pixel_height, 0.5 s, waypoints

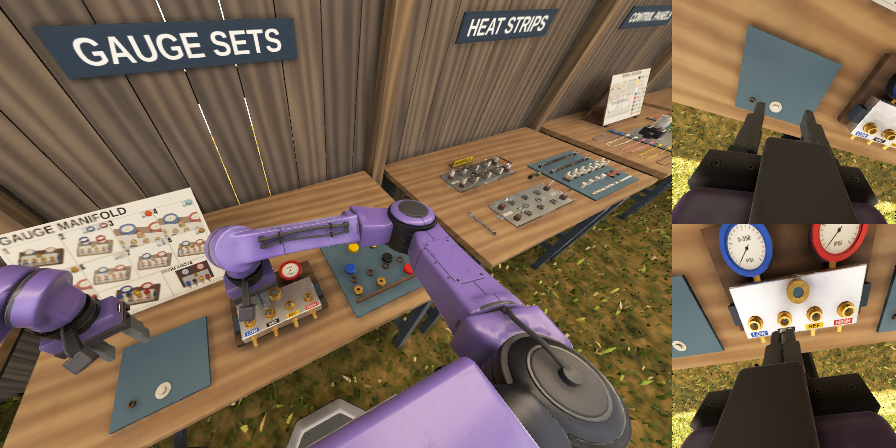R -178 521 244, 1 100 0, 89 -1 45, 6. L -430 502 144, 0 100 0, 82 0 57, 50. Base. Camera 644, 0 72 70, 100 0 0

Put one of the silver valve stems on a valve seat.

R243313098500500501494 L126342143 B500500500
